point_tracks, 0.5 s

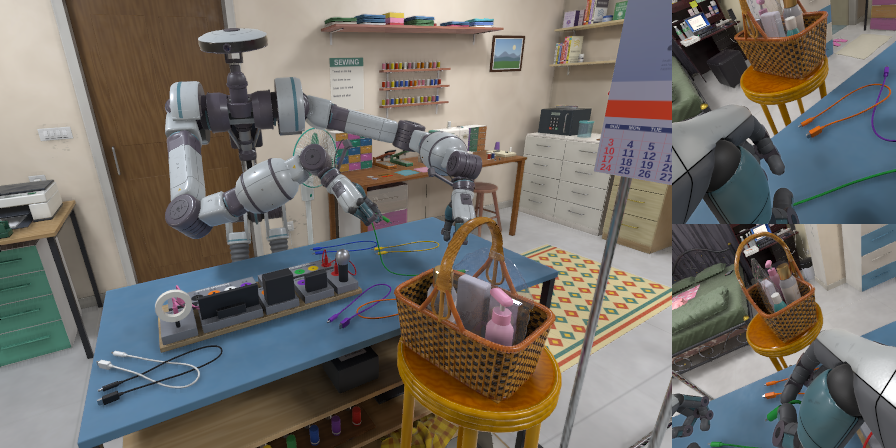R 126 -20 1085, 77 53 36, 1 55 -83, 0, tips 24 49 133, 27 69 136, 8 55 84. L 347 62 1150, -20 90 38, -10 -41 91, 8, tips 24 -38 133, 26 -79 136, 8 -54 93. Base. Camera 576, -4 -94 -35
0: (347.1, 192.9, 1.042)
1: (378.1, 214.3, 1.094)
2: (378.8, 218.0, 1.077)
3: (0.024, 0.049, 0.133)
4: (0.027, 0.069, 0.136)
5: (0.008, 0.055, 0.084)
10: (461.0, 207.2, 1.104)
11: (446.5, 241.0, 1.163)
12: (449.9, 245.2, 1.138)
13: (0.024, -0.038, 0.133)
14: (0.026, -0.079, 0.136)
15: (0.008, -0.054, 0.093)
base: (0.000, 0.000, 0.000)

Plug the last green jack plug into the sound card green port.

0: (347.2, 192.7, 1.042)
1: (378.2, 214.2, 1.094)
2: (378.9, 217.9, 1.077)
3: (0.024, 0.053, 0.131)
4: (0.028, 0.065, 0.134)
10: (469.5, 225.8, 1.146)
11: (464.6, 259.3, 1.201)
12: (468.4, 263.3, 1.174)
15: (0.009, -0.054, 0.093)
